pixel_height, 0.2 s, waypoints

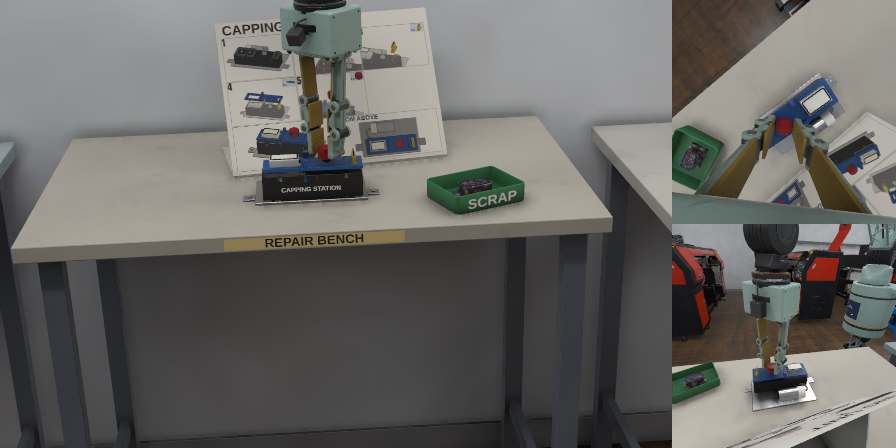R -40 599 1887, 0 100 0, -74 0 67, 35. Camera 702, -1 37 93, 100 4 0

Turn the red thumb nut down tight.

R325140103500440500502
